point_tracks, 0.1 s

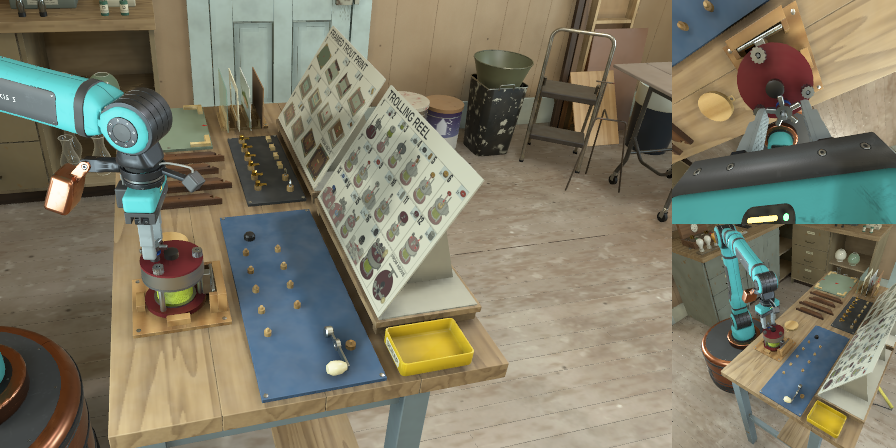R -313 32 1041, -6 84 54, 5 55 -84, 46. Camera 742, 6 -84 -54
0: (143.7, 180.1, 0.976)
1: (155.3, 230.9, 1.068)
2: (147.6, 253.1, 1.013)

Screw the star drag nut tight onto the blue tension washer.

0: (143.8, 180.3, 0.975)
1: (157.4, 229.4, 1.073)
2: (145.4, 255.1, 1.008)
